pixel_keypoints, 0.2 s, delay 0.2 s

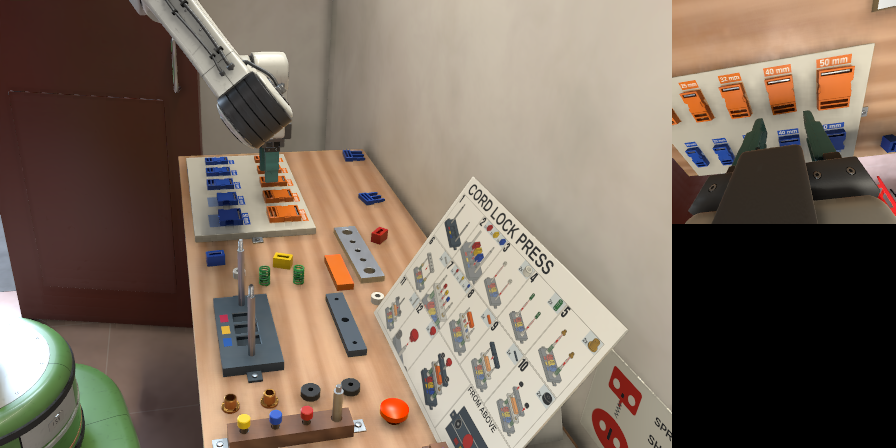R -149 -118 1461, -6 88 47, 27 47 -84, 54. Base. Camera 681, 6 -88 -47

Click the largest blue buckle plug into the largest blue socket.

R433342500429410500435430500 B494526523
